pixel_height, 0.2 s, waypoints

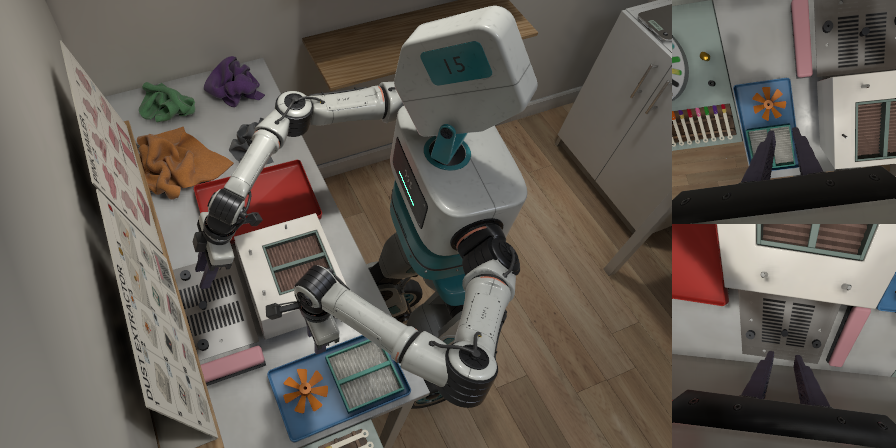R -279 1220 650, -32 94 -12, 34 -1 -94, 37. L -6 1196 481, 1 100 0, -39 0 92, 32. Base. Camera 1386, 3 84 55, 100 -3 0

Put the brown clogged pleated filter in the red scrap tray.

R224268170503500490497 L318338192500547500500 B500500500
